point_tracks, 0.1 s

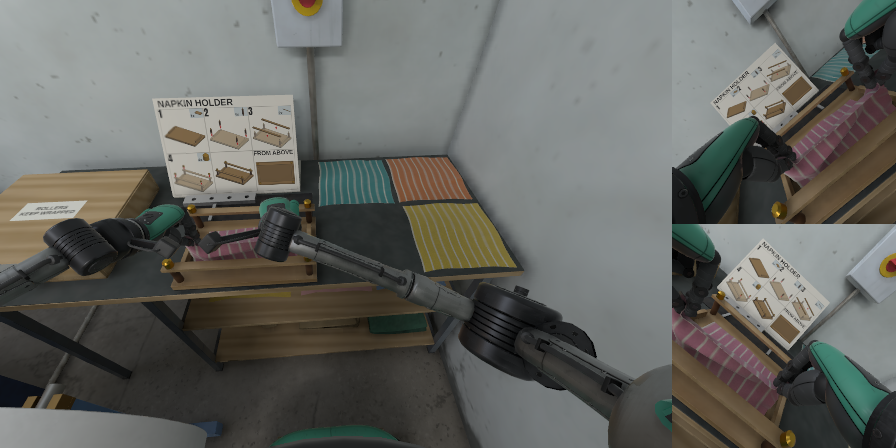R -133 20 603, -6 48 88, -22 -86 45, 0, tips 11 42 124, 21 47 125, 4 52 127, -10 43 56, -22 42 51. L -318 34 591, 4 48 88, -10 88 -47, 0, tips 15 -43 124, 25 -48 125, 6 -49 127, -10 -43 56, -22 -42 51. Base. Head -4 44. Camera 593, 0 -69 -73
0: (267.0, 202.9, 0.497)
1: (276.1, 235.9, 0.598)
2: (275.0, 228.1, 0.607)
3: (0.011, 0.042, 0.124)
4: (0.021, 0.047, 0.125)
5: (0.004, 0.052, 0.127)
6: (-0.010, 0.043, 0.056)
7: (-0.022, 0.042, 0.051)
10: (156.6, 210.2, 0.486)
11: (188.9, 242.7, 0.587)
12: (192.2, 234.5, 0.596)
13: (0.015, -0.043, 0.124)
14: (0.025, -0.048, 0.125)
15: (0.006, -0.049, 0.127)
16: (-0.010, -0.043, 0.056)
17: (-0.022, -0.042, 0.051)
base: (0.000, 0.000, 0.000)
head: (-0.070, 0.768)

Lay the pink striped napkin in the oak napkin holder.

0: (267.3, 201.9, 0.500)
1: (276.3, 235.0, 0.600)
2: (275.2, 227.1, 0.610)
3: (0.017, 0.066, 0.115)
4: (0.020, 0.037, 0.120)
5: (0.005, 0.038, 0.120)
7: (-0.021, 0.042, 0.051)
10: (156.8, 210.0, 0.488)
11: (189.0, 242.3, 0.589)
12: (192.3, 234.2, 0.598)
13: (0.018, -0.064, 0.114)
14: (0.020, -0.037, 0.120)
15: (0.005, -0.036, 0.119)
16: (-0.011, -0.042, 0.057)
17: (-0.021, -0.041, 0.051)
